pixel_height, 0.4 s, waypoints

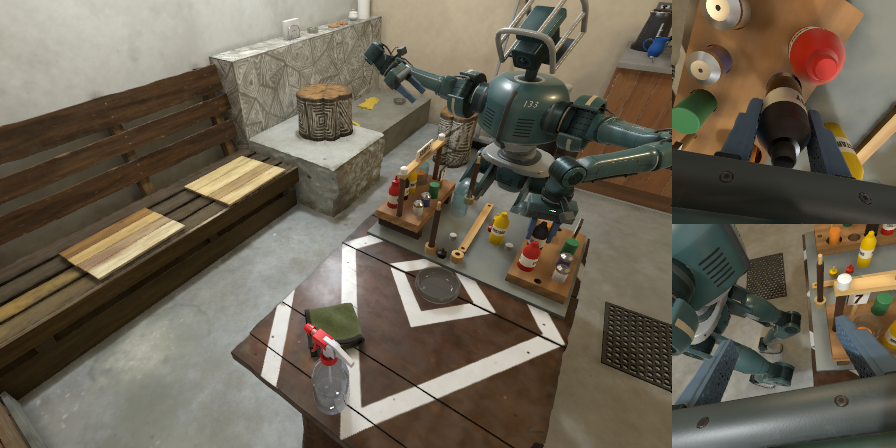R 278 444 1281, 72 57 -40, -49 0 -87, 92. L 551 668 757, 0 100 0, -93 0 36, 40. Base. Camera 784, -2 63 78, 100 3 0

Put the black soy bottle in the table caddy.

R416093340 L537238107500500500494 B500500500
